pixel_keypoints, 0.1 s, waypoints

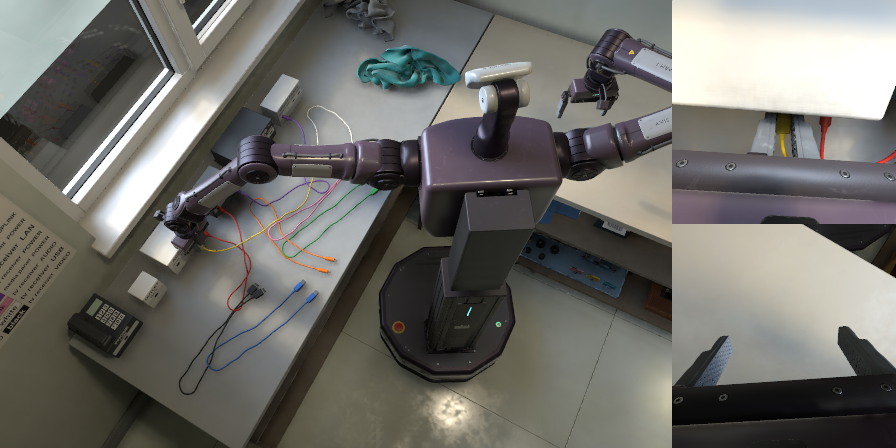R 692 -316 1556, 8 43 90, -100 4 7, 110. L -418 65 1688, 5 41 91, 49 -80 34, 14. Base. Camera 1561, -8 -42 -90

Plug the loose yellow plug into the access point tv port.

R757290500766330500719334500 L350506501363524500359534502 B500500500
